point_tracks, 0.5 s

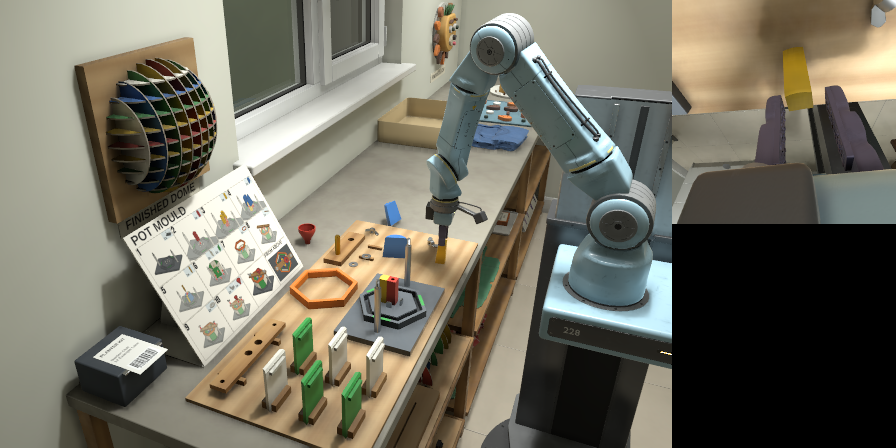R 265 40 1461, 2 89 46, 32 -44 84, 31. Base. Camera 784, -2 -89 -45
0: (444.3, 195.1, 1.407)
1: (439.5, 243.7, 1.440)
2: (442.9, 234.3, 1.483)
base: (0.000, 0.000, 0.000)

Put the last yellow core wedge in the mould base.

0: (443.8, 200.1, 1.415)
1: (439.1, 248.3, 1.448)
2: (442.4, 238.9, 1.491)
